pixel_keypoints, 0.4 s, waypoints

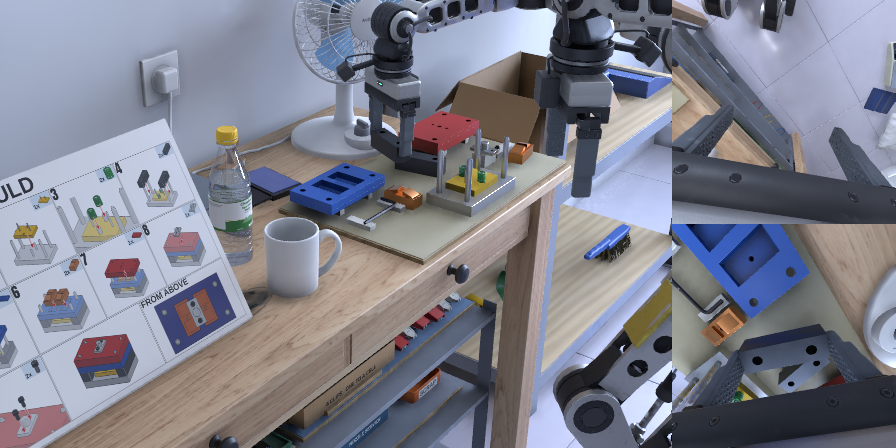R 96 -149 1745, 0 89 46, -47 -40 78, 90. L 274 -69 1172, 0 89 45, 5 45 -89, 110. Base. Camera 754, 0 -89 -46

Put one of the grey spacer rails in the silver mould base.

R588235455605351461565326452 L741266500744446500715380500 B500500500
